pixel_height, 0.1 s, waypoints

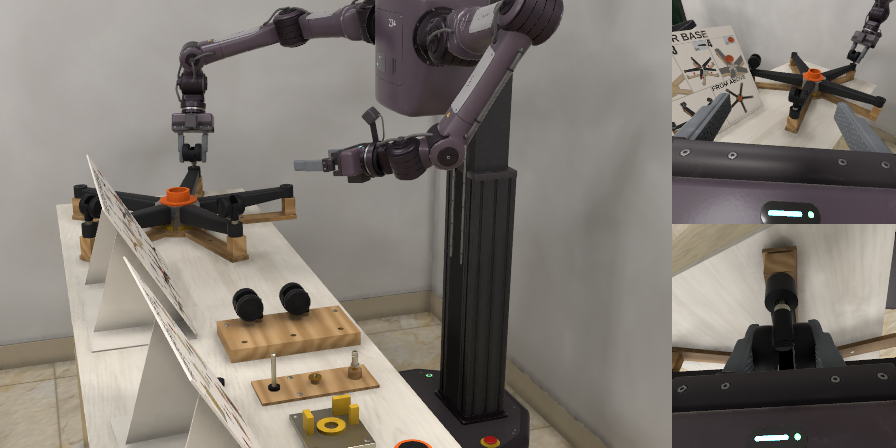R -396 619 2487, 0 93 -36, 100 0 0, 50. L -38 455 1814, -82 15 55, 56 2 83, 110. Base. Camera 735, 0 31 95, 100 0 0

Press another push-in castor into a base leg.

R192159111500500500488 L317159279 B500500500
